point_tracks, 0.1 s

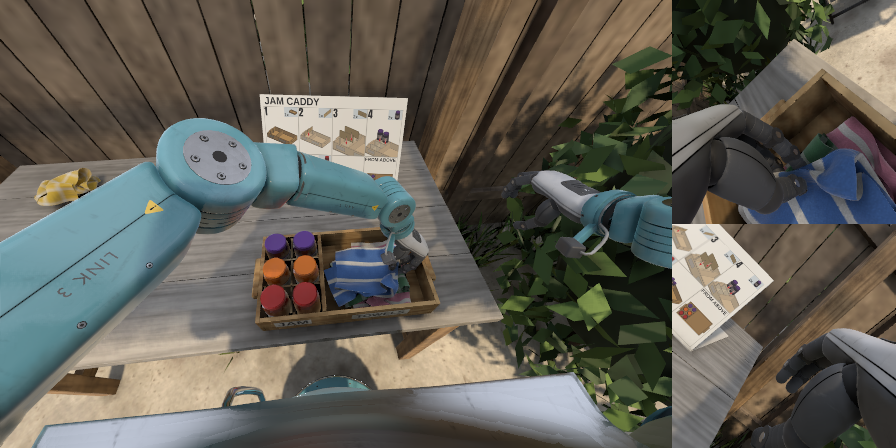R 361 -32 488, -3 30 96, -8 -95 29, 51, tips 15 14 125, 21 80 125, 4 79 125. L 145 99 586, -26 61 75, -96 -7 -27, 1, tips 19 -38 124, 29 -53 124, 6 -54 125. Base. Camera 1394, 0 -60 -80
0: (571.3, 179.6, 0.374)
1: (519.4, 224.0, 0.478)
2: (509.0, 191.3, 0.499)
3: (0.015, 0.014, 0.125)
4: (0.021, 0.080, 0.125)
5: (0.004, 0.079, 0.125)
10: (420.7, 235.8, 0.496)
11: (391.0, 264.0, 0.583)
12: (398.6, 264.2, 0.589)
13: (0.019, -0.038, 0.124)
14: (0.029, -0.053, 0.124)
15: (0.006, -0.054, 0.125)
base: (0.000, 0.000, 0.000)

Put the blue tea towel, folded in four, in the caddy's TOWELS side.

0: (571.3, 179.8, 0.374)
1: (519.4, 224.1, 0.478)
2: (509.0, 191.5, 0.499)
4: (0.020, 0.080, 0.125)
5: (0.004, 0.080, 0.125)
10: (423.1, 237.2, 0.500)
11: (393.5, 264.8, 0.588)
12: (400.8, 265.0, 0.593)
13: (0.019, -0.069, 0.108)
14: (0.020, -0.038, 0.116)
15: (0.005, -0.044, 0.119)
